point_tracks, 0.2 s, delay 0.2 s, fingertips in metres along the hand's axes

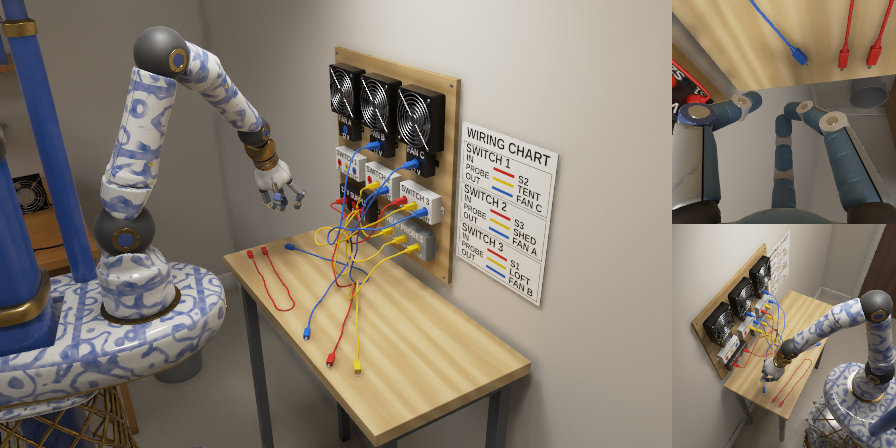R -133 -52 1553, 21 63 74, -94 -8 33, 18, tips 0 -34 146, 8 4 147, -8 4 147. Base. Camera 771, -4 -90 -44
0: (269.7, 170.1, 1.464)
1: (290.1, 203.3, 1.547)
2: (276.7, 202.3, 1.559)
3 thumb: (0.000, -0.034, 0.146)
4 index: (0.008, 0.004, 0.147)
5 middle: (-0.008, 0.004, 0.147)
base: (0.000, 0.000, 0.000)

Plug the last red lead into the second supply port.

0: (260.1, 185.1, 1.470)
1: (275.6, 215.7, 1.562)
2: (261.5, 216.4, 1.565)
3 thumb: (0.000, -0.033, 0.146)
4 index: (0.007, 0.004, 0.146)
5 middle: (-0.007, 0.004, 0.147)
